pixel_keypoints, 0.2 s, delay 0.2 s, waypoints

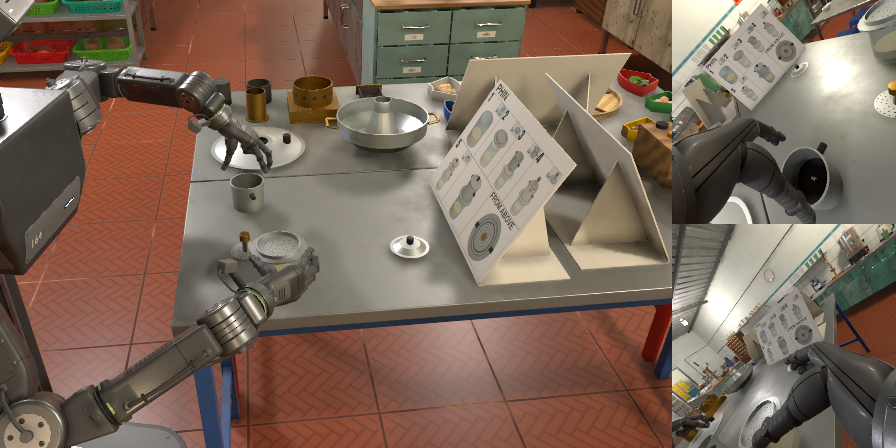R -92 56 1155, -15 -43 89, 99 -8 12, 81, tips 13 -10 103, 18 89 104, 3 90 105, -11 90 102, -24 88 86. L -206 -130 1537, 0 84 55, -100 -2 3, 81, tips 12 11 103, 20 -86 105, 6 -89 105, -8 -34 56, -18 -33 50. Base. Camera 836, 0 -84 -55

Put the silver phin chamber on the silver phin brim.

R452601499417551500475543500t500500500i500500500r500500500 L407362511389431512432433511t500500500i500499499m500501500r500500500l500500500 B500500500
